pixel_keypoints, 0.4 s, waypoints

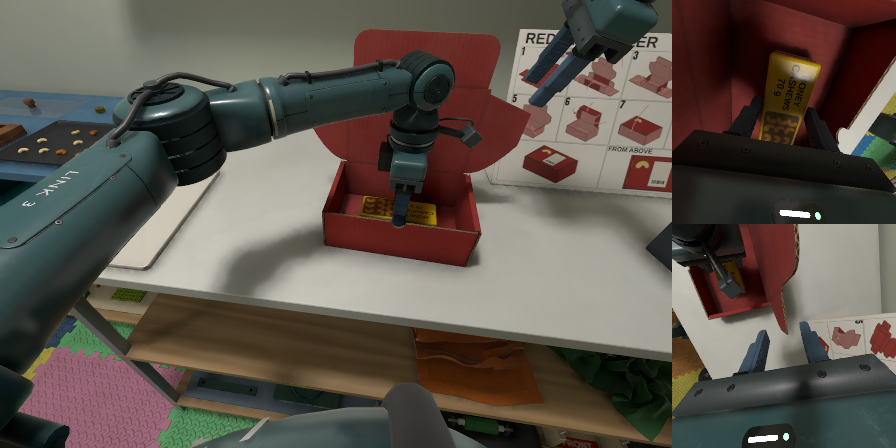R 284 -195 428, -20 47 86, 20 -84 50, 44. L 111 -29 531, 0 74 68, -21 66 -72, 60. Base. Head 12 43. Camera 393, 0 -73 -68

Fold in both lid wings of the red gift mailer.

R786149501703313500697273501 L575370483561491480563444492 B500500500
